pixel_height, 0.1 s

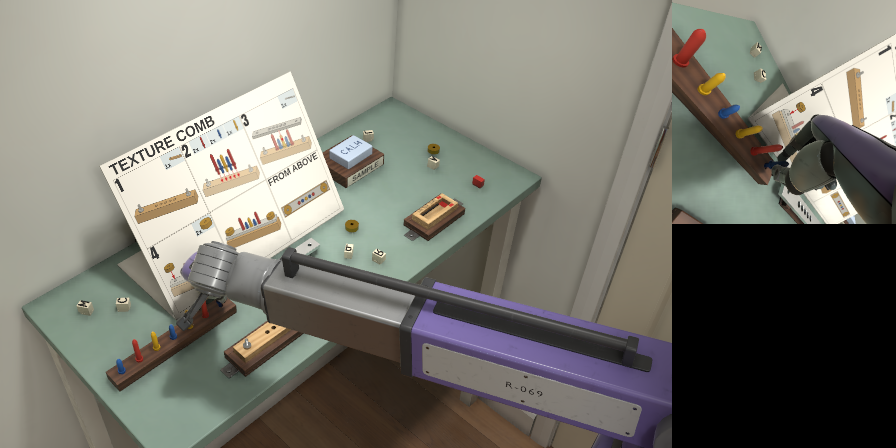R -204 976 878, 28 92 27, -70 0 71, 0, tips 16 40 123, 16 60 122, 6 36 84, -8 29 69, -17 31 61. Base. Camera 1030, 0 68 74, 100 0 0

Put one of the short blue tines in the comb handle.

R216283081500500500501t500509497i501495499m500498496r500500498l500500499 B500500500
